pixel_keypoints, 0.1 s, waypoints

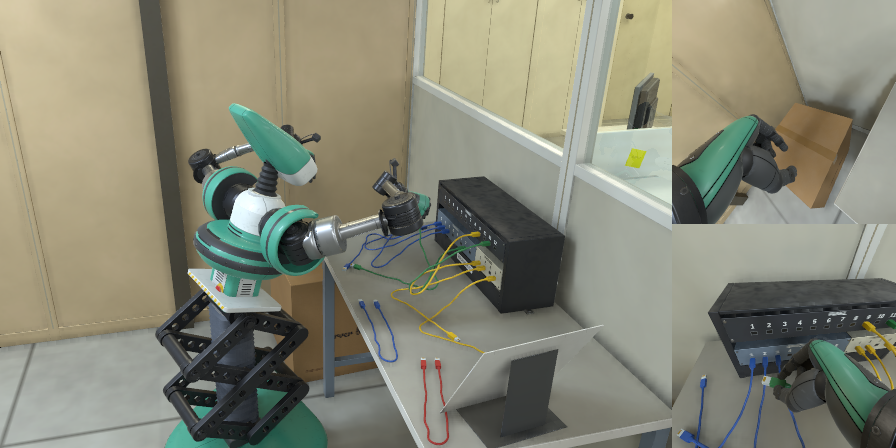R 285 -35 2143, 14 51 85, 98 6 -20, 2, tips 14 34 124, 16 57 126, 7 45 63, -10 42 56, -22 42 51. L -91 -177 2385, 21 92 34, -27 39 -88, 14, tips 15 -27 124, 15 -68 126, 6 -43 74, -10 -40 66, -21 -39 59. Base. Camera 1776, 0 -91 -41

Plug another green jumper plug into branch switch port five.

R581454499581484499584483500t503523491i505477490m500500500r500500500l501499501 L468384500474430502476427498t500500500i500500500m500500500r500500500l500500500 B520510499
